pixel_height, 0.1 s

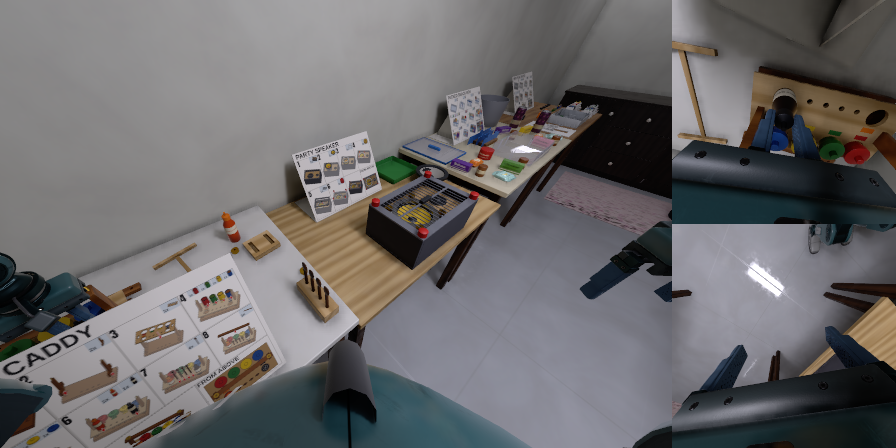R 474 323 193, 0 100 0, -100 0 4, 110. L -533 469 203, -7 100 6, -67 0 -74, 25. Base. Camera 606, 0 67 74, 100 0 0

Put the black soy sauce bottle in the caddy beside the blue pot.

R629290283 L079324137500500500517 B500500500
